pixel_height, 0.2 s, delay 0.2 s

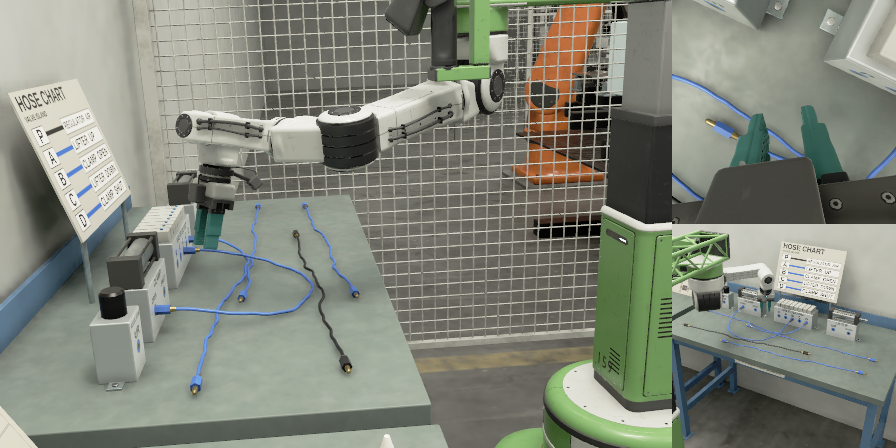R -282 397 1332, -21 97 -16, -62 0 79, 32. Base. Camera 503, -1 27 96, 100 4 0

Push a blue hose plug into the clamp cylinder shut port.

R201258103500467500500
